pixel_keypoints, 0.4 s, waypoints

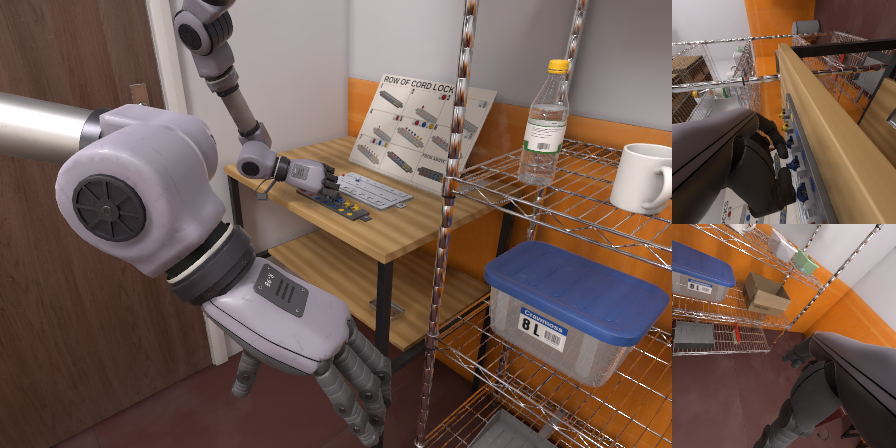R -25 146 382, 1 89 45, 100 3 -8, 96, tips 15 -12 123, 26 105 124, 5 106 125, -16 106 122, -40 102 103. L -6 -84 1138, 66 20 73, -70 -19 69, 3, tips 16 -34 108, 22 -60 109, 5 -43 74, -11 -40 66, -27 -38 59. Base. Camera 1273, -1 -89 -45

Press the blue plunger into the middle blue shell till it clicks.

R464575500t500500500i500500500r500500500 L467411481493437488500437489t500500500i500500500m500500500r500500500l500500499 B500500500
